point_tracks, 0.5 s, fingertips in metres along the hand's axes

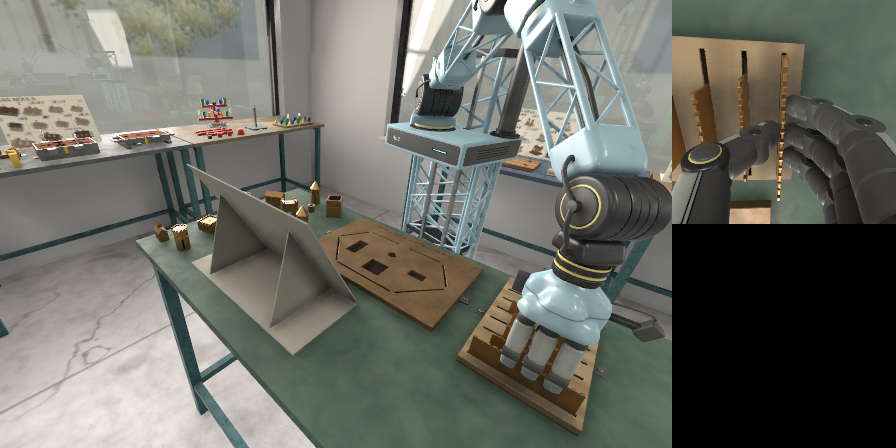R 317 230 491, -8 90 42, -68 26 -69, 0, tips 0 -14 176, 30 8 178, 0 8 178, -30 8 178. Base. Camera 483, 3 -88 -47
0: (559.0, 306.7, 0.440)
1: (531.8, 361.4, 0.497)
2: (528.9, 368.6, 0.484)
3 thumb: (0.000, -0.014, 0.176)
4 index: (0.030, 0.008, 0.178)
5 middle: (0.000, 0.008, 0.178)
6 ring: (-0.030, 0.008, 0.178)
base: (0.000, 0.000, 0.000)

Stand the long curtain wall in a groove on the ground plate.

0: (499.2, 265.1, 0.492)
1: (480.8, 318.9, 0.549)
2: (476.9, 324.5, 0.535)
3 thumb: (0.000, -0.002, 0.170)
4 index: (0.030, 0.002, 0.175)
5 middle: (0.000, 0.002, 0.175)
6 ring: (-0.030, 0.002, 0.176)
